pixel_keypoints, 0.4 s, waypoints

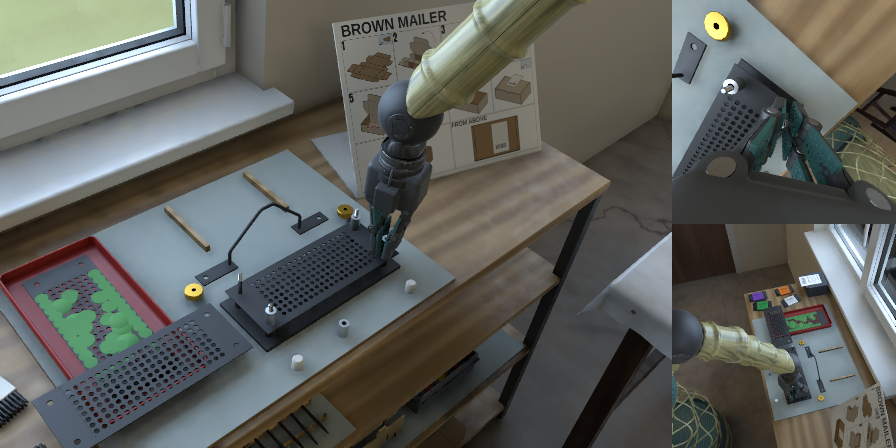R 77 24 1091, -9 75 66, 89 36 -28, 8. Base. Camera 798, 9 -74 -66

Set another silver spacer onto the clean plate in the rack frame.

R561432502542519501555528502 B500500500
